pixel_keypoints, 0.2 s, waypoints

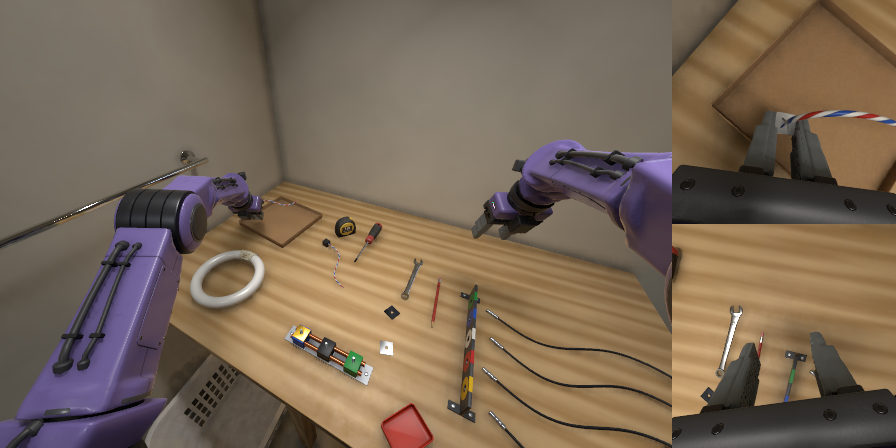R 366 19 559, 4 50 87, 100 4 -6, 53. L -287 -32 860, 4 31 95, 100 3 -5, 19. Base. Head 17 37. Camera 559, 0 -79 -61

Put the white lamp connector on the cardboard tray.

R685467501636509500668511500 L410479533426496530420496529 B500500499 E499500
